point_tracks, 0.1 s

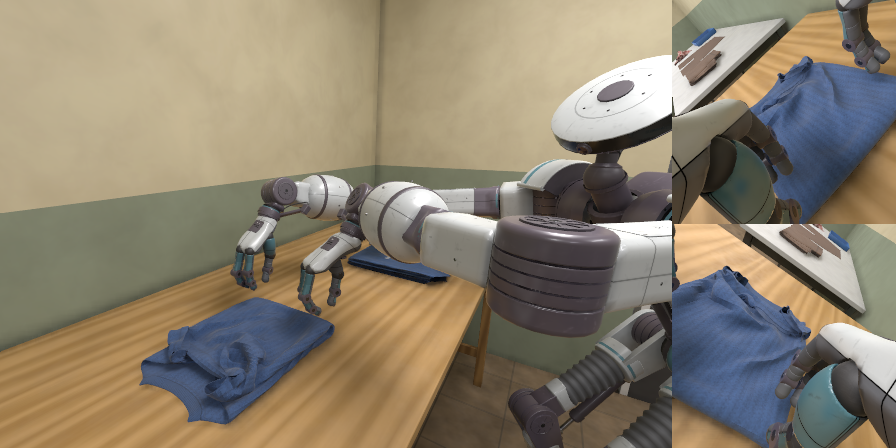R -211 150 899, 0 97 25, -56 20 -80, 30, tips 21 33 153, 30 83 155, 6 84 155. L -32 184 781, 0 97 24, 81 -14 57, 30, tips 22 -33 153, 30 -83 154, 5 -83 154. Base. Camera 454, 0 -97 -24
0: (254.8, 236.0, 0.869)
1: (264.1, 275.4, 0.919)
2: (250.2, 281.6, 0.879)
3: (0.021, 0.033, 0.153)
4: (0.030, 0.083, 0.155)
5: (0.006, 0.084, 0.155)
10: (321.1, 252.6, 0.752)
11: (330.1, 298.0, 0.795)
12: (312.6, 303.7, 0.767)
13: (0.022, -0.033, 0.153)
14: (0.030, -0.083, 0.154)
15: (0.005, -0.083, 0.154)
base: (0.000, 0.000, 0.000)

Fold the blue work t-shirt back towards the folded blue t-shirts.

0: (255.0, 238.8, 0.872)
1: (264.0, 277.9, 0.922)
2: (250.0, 284.2, 0.881)
3: (0.022, 0.032, 0.153)
4: (0.030, 0.084, 0.155)
5: (0.006, 0.083, 0.154)
10: (320.7, 255.6, 0.755)
11: (328.9, 300.1, 0.801)
12: (312.9, 307.0, 0.768)
